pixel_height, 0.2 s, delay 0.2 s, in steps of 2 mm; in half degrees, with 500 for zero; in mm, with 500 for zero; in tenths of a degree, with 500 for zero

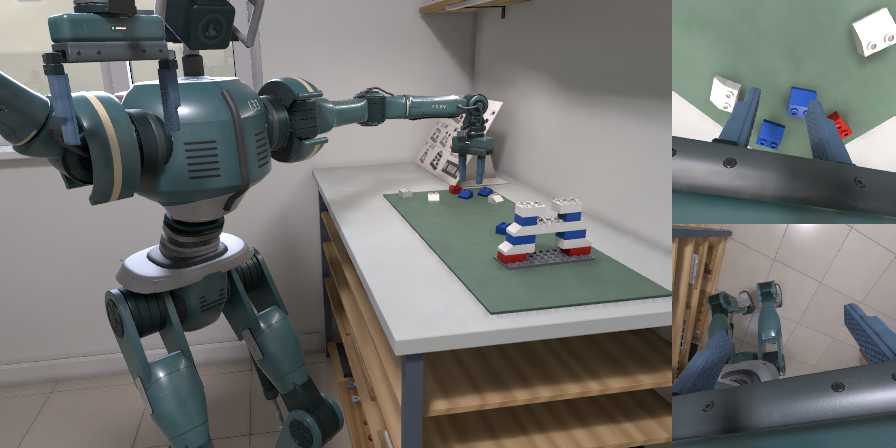R -249 72 614, 0 100 0, -70 0 -72, 110. L 377 355 1473, -1 100 -2, -68 1 74, 45. Base. Camera 1266, -1 31 95, 100 4 0

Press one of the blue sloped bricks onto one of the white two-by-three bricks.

R124126597 L465182446500496500500 B500500500
